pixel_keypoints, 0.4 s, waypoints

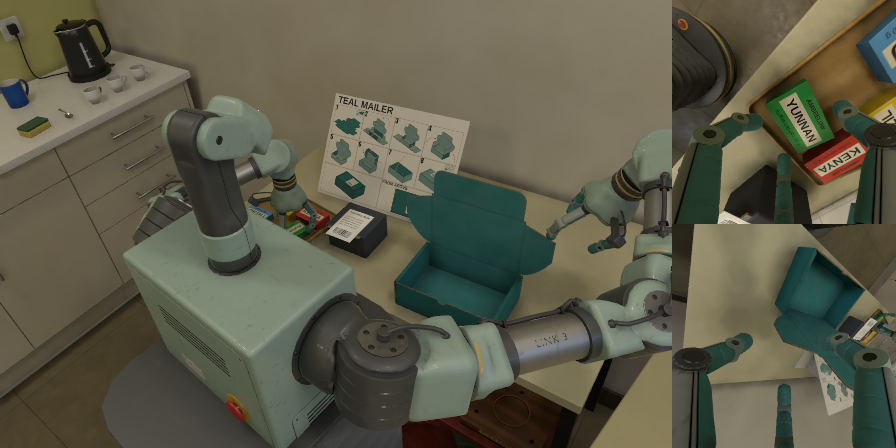R 458 12 1019, -22 49 84, -71 -67 21, 80, tips 0 -48 147, 42 24 147, -42 24 147. L -113 16 1434, 10 77 63, -61 -45 65, 77, tips 0 68 147, 31 -18 147, -31 -18 147. Base. Camera 951, -11 -77 -63

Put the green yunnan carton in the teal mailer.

R776458500755532501715483499t500501501i501500500m499500500 L451460511448500510468525511t500500500i500499500m500500500 B500500500
